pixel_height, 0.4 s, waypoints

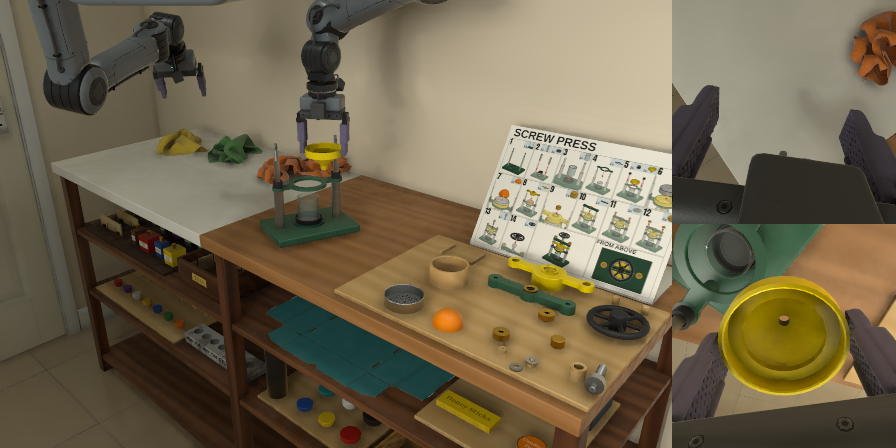R -36 412 1384, 0 100 0, 97 0 -24, 88. L -414 328 1654, -2 83 56, 100 -2 7, 94. Base. Camera 648, -1 40 92, 100 2 0

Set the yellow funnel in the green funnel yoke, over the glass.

R306150212500500500490 L183090320500500500500 B500500500
